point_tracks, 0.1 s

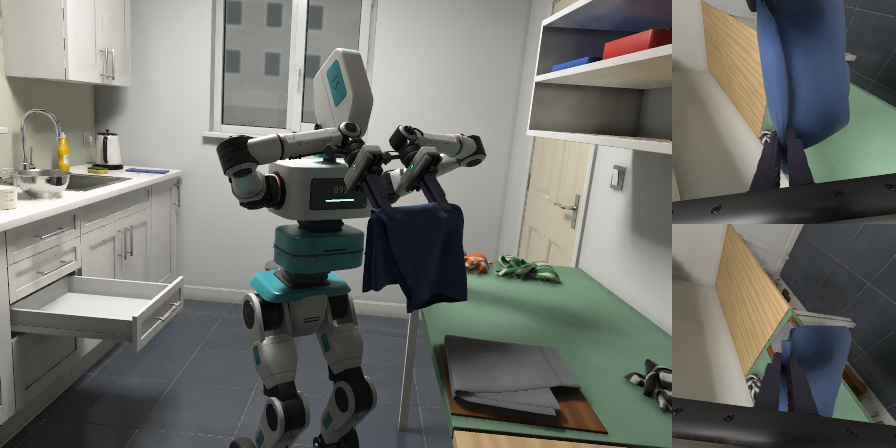R 119 -26 1273, 35 79 -51, -38 61 69, 10. L 276 -35 1367, 35 79 -51, -38 61 69, 10. Base. Camera 1353, 7 -98 -20
0: (366.1, 174.6, 1.334)
1: (387.9, 208.1, 1.262)
2: (382.4, 215.9, 1.283)
10: (422.9, 174.6, 1.429)
11: (440.1, 213.0, 1.378)
12: (446.2, 205.7, 1.357)
base: (0.000, 0.000, 0.000)

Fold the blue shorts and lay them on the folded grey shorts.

0: (365.8, 174.6, 1.334)
1: (387.0, 208.7, 1.264)
2: (382.4, 215.3, 1.282)
10: (422.7, 174.6, 1.428)
11: (440.4, 212.5, 1.376)
12: (445.5, 206.2, 1.358)
base: (0.000, 0.000, -0.112)
